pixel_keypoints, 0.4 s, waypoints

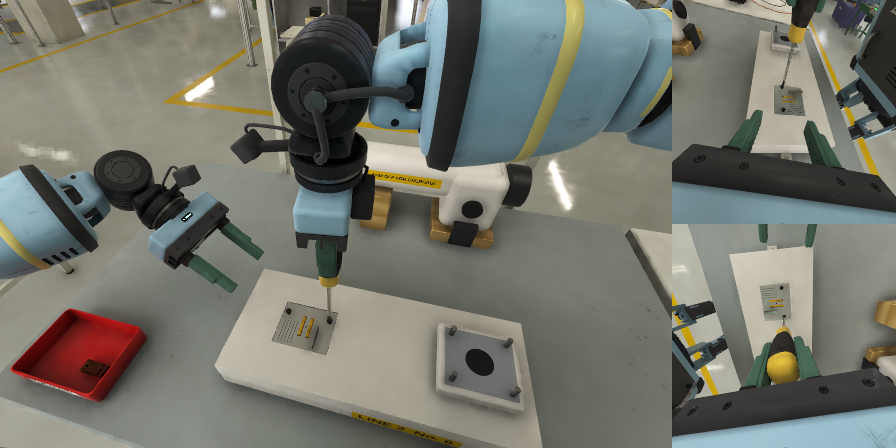R -8 38 382, -1 71 70, 11 -70 71, 29. L -145 67 485, 77 62 12, -41 63 -66, 59. Base. Head 6 45. Camera 526, 0 -71 -70

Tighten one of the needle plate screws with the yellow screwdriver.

R491423501498550535486537469 L342491500
